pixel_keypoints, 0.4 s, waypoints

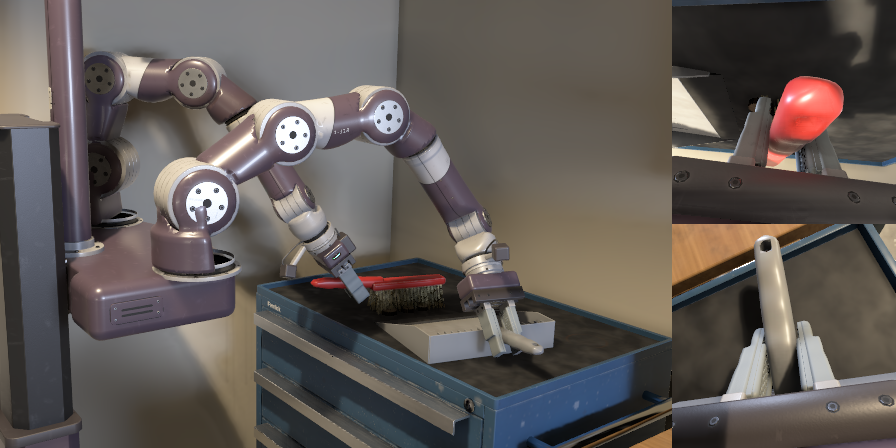R 278 199 1244, 20 89 -41, -93 5 -36, 26. L 40 131 1485, 53 76 38, -37 -20 91, 26. Camera 1435, 2 -98 -21

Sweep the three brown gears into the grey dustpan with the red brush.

R648580500674680496664682504 L494533477525601469529606485
